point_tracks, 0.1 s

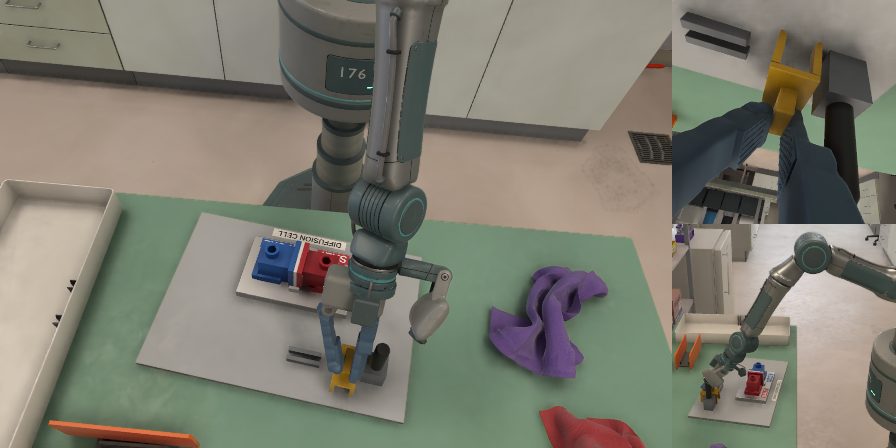R 22 208 691, -17 92 34, 98 20 -6, 12. Camera 760, 7 -56 -83
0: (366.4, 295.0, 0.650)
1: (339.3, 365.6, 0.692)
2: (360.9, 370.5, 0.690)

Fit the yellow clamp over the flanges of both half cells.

0: (367.3, 291.5, 0.644)
1: (343.7, 363.9, 0.685)
2: (357.5, 367.0, 0.684)
